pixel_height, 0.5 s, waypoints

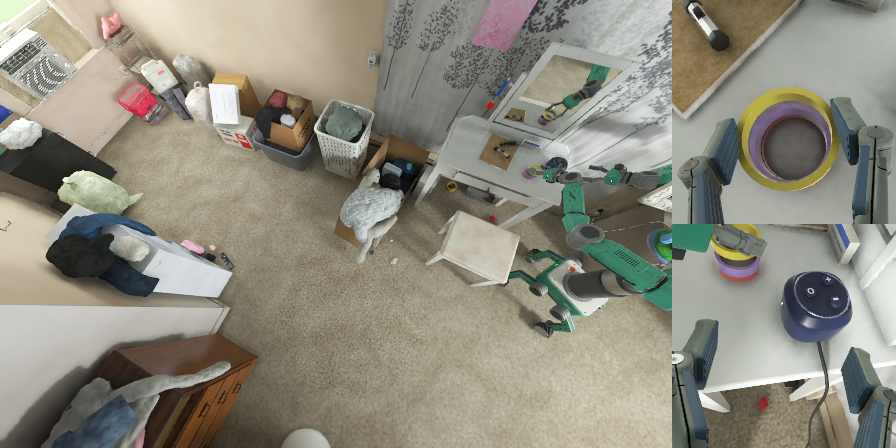R 1338 1219 722, -59 58 57, 70 0 72, 89. L 1138 1288 802, -21 62 76, 96 1 26, 67. Base. Camera 1771, -5 94 34, 100 6 0

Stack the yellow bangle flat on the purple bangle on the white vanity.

R586172552500500500500 L532169462500500500493 B500500500
